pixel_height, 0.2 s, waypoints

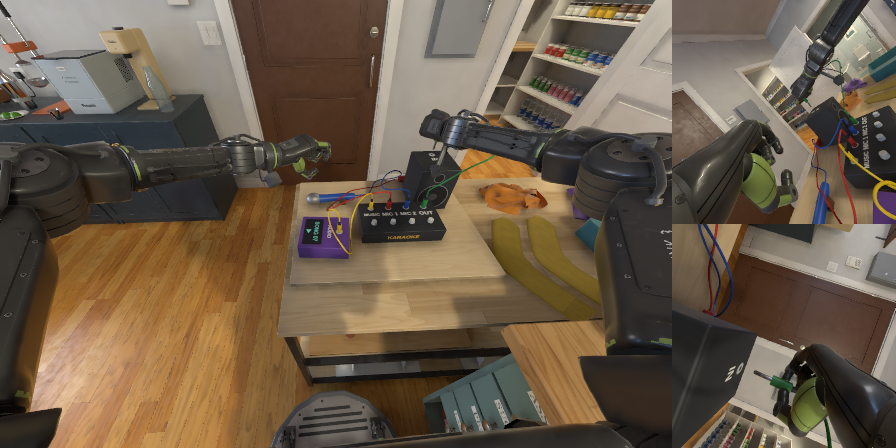R 333 313 706, 64 39 66, -71 0 70, 2, tips 17 35 105, 19 58 108, 6 45 63, -10 43 56, -22 42 51. L -40 338 552, 48 79 39, -66 62 -43, 14, tips 17 -27 106, 17 -68 108, 7 -44 74, -10 -40 66, -21 -39 60. Base. Camera 577, 0 72 70, 100 0 0

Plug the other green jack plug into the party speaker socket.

R438133253501499498498t503520489i503480487m500499500r500500500l501499501 L321166239500500500501t500501500i500500500m500500500r500500499l500500499 B500500500
